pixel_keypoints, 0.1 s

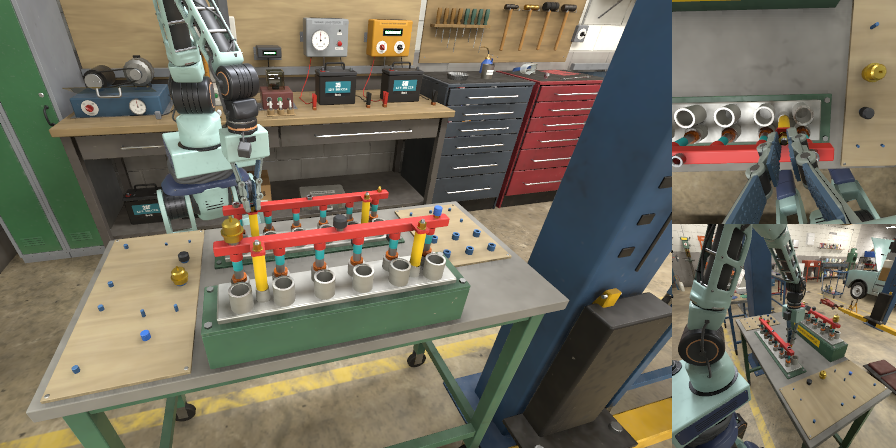R -209 -54 854, -3 84 54, -88 24 -42, 12. Base. Camera 567, 3 -84 -54

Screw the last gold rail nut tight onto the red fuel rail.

R410398500420466493410466507 B500500500
